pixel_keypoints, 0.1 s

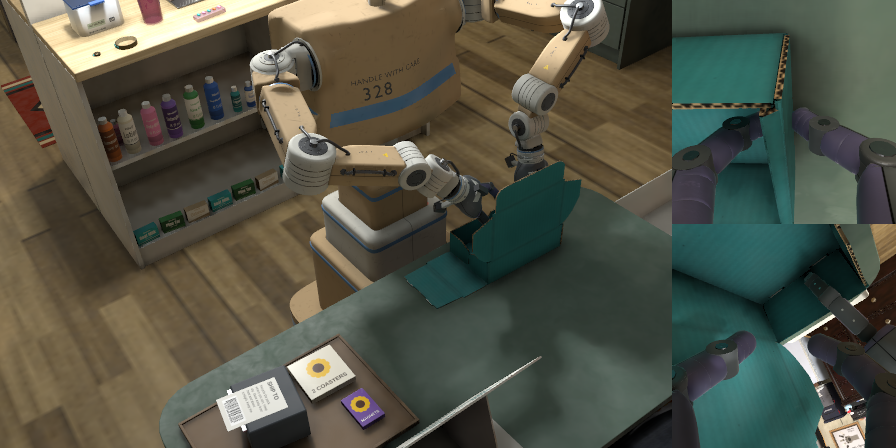R 366 -24 1673, 74 31 60, 1 -90 44, 34, tips 0 -27 146, 0 24 146. L 465 -14 1784, 16 90 41, 87 -33 38, 7, tips 0 12 145, 0 -12 146. Base. Camera 1196, -9 -77 -64

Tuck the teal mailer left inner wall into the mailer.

R644447506677491507681461499t500504501i500496501 L693419500699488499692491501t500495499i500508497 B500500500
